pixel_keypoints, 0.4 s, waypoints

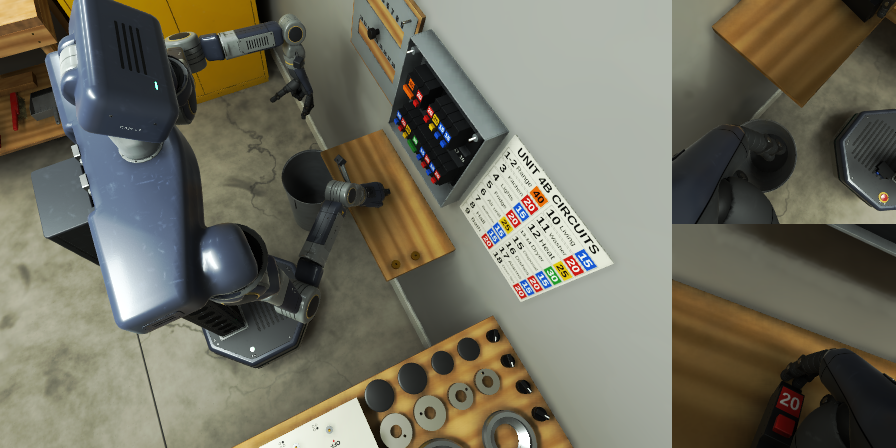R 98 -92 1228, -10 14 98, 96 -23 13, 92, tips 15 -7 124, 24 100 125, 6 100 125, -10 40 66, -22 40 59. L -152 -382 1232, -58 62 52, -79 -26 -56, 96, tips 15 12 123, 23 -104 125, 6 -106 125, -10 -40 66, -22 -39 59. Base. Camera 1989, 3 -39 -92

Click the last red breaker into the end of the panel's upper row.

R533429505511461499546449499t500499500i500500500m500500500r500500500l500500500 L473279500t500500500i500498500m500499500r500500500l500500500 B500500500
